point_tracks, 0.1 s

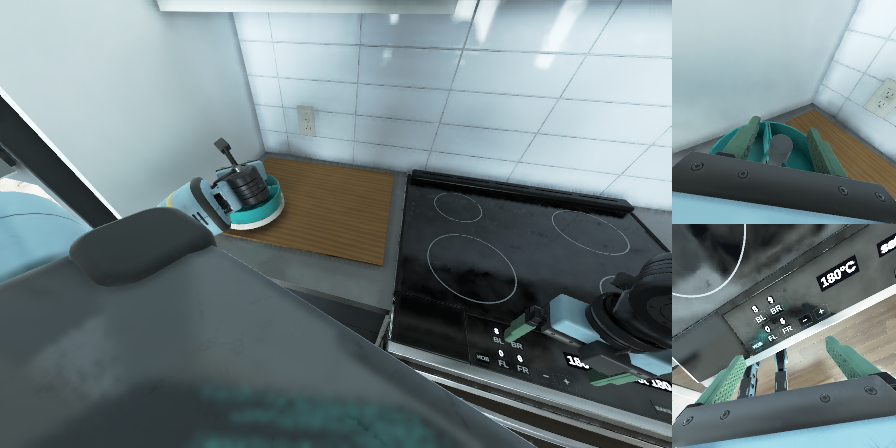R 364 220 378, 0 71 71, 85 37 -37, 110. L -288 -165 657, -47 -39 79, 87 -36 34, 65. Base. Head 32 45. Camera 1438, 0 -71 -71
0: (613.4, 326.4, 0.293)
1: (507.1, 331.9, 0.402)
2: (600.5, 377.7, 0.354)
10: (242.3, 175.7, 0.562)
11: (251.1, 162.9, 0.671)
12: (221.7, 170.7, 0.643)
base: (0.000, 0.000, 0.000)
head: (0.557, 0.785)

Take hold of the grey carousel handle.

0: (613.8, 326.6, 0.292)
1: (507.2, 332.0, 0.402)
2: (600.8, 377.9, 0.353)
10: (244.1, 180.9, 0.581)
11: (252.5, 167.5, 0.690)
12: (223.9, 175.3, 0.662)
head: (0.556, 0.784)
